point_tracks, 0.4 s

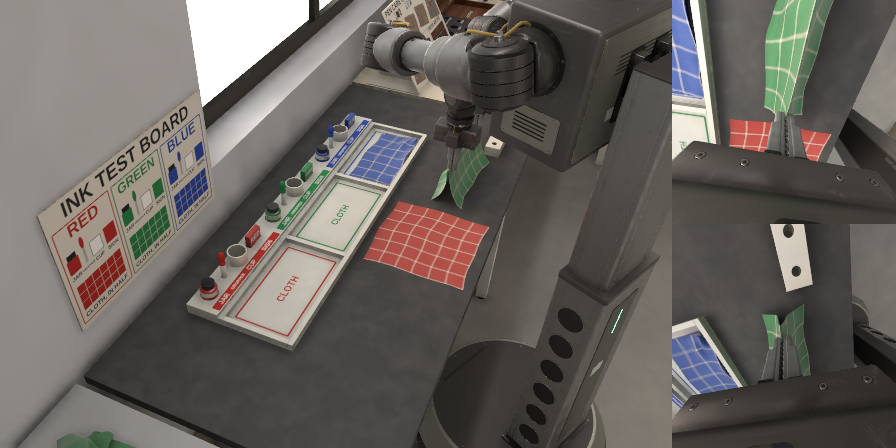R 400 -266 1800, 0 76 64, 88 31 -36, 2. L 309 -157 1673, 0 76 65, 88 31 -36, 2. Base. Camera 1075, 0 -76 -65
0: (482.4, 91.3, 1.723)
1: (472.2, 128.3, 1.804)
2: (479.7, 130.3, 1.796)
10: (457.9, 124.0, 1.596)
11: (456.1, 164.4, 1.669)
12: (448.2, 162.1, 1.677)
base: (0.000, 0.000, 0.000)

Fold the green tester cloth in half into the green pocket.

0: (484.3, 79.4, 1.701)
1: (474.2, 117.5, 1.782)
2: (481.1, 119.3, 1.775)
10: (459.9, 111.6, 1.573)
11: (457.8, 153.2, 1.646)
12: (450.2, 151.1, 1.654)
